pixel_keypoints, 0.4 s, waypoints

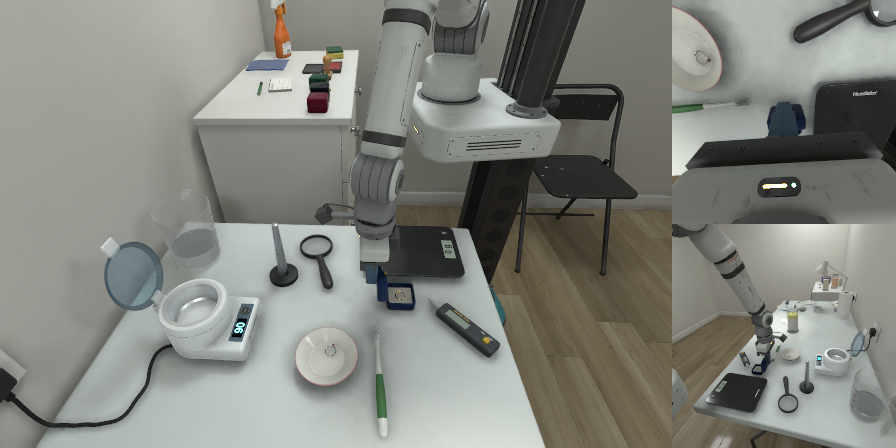R 69 102 662, 3 78 63, 6 -63 78, 0. Camera 568, -3 -78 -63

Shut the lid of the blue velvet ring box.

R549523524545597518545583524
